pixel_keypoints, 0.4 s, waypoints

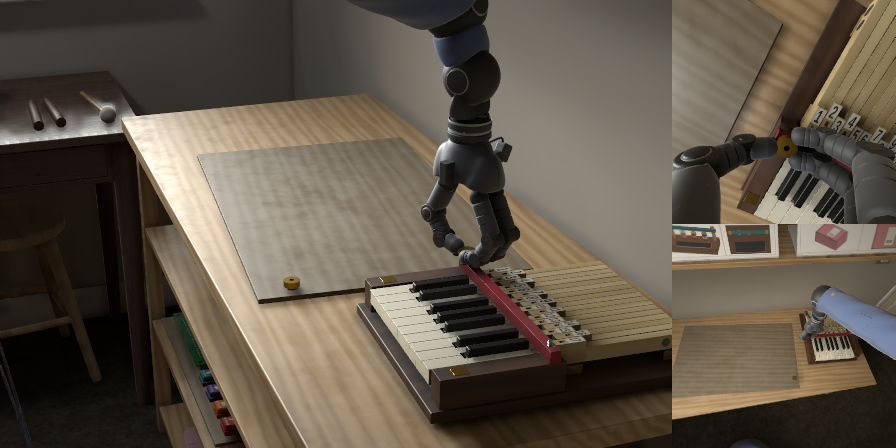R 184 47 1592, 1 93 37, 63 28 -72, 13, tips 0 -18 157, 15 17 158, -15 17 158. Base. Camera 714, -1 -93 -37

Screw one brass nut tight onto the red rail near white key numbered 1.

R630430500622545497632551503t500508497i500494498m500493498 B500500500
